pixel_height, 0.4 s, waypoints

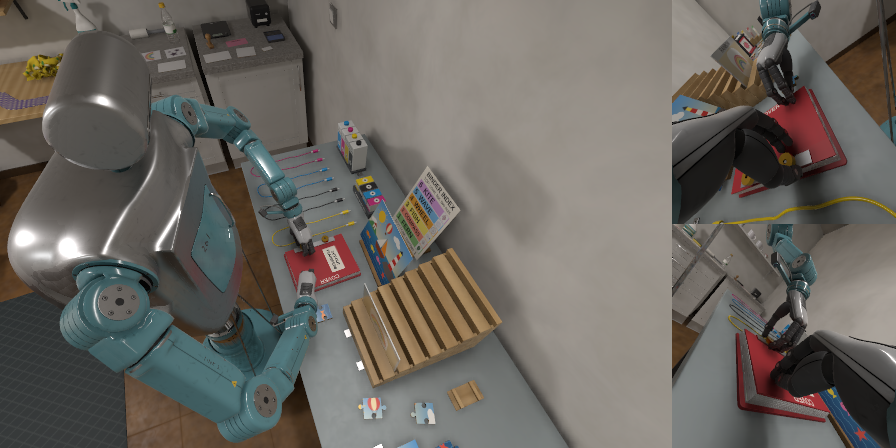R -79 984 492, 5 86 51, 9 -51 85, 0, tips 15 49 121, 24 51 126, 6 54 126. L -107 976 617, -1 100 1, -63 -1 78, 31, tips 15 -23 124, 24 -70 125, 6 -69 125. Base. Camera 1020, 1 80 59, 100 -1 0

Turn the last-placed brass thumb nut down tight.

R308282029498501500500t501498501i499496499m500493497 L302247044500402499499t500500500i499499501m500500500 B500500500
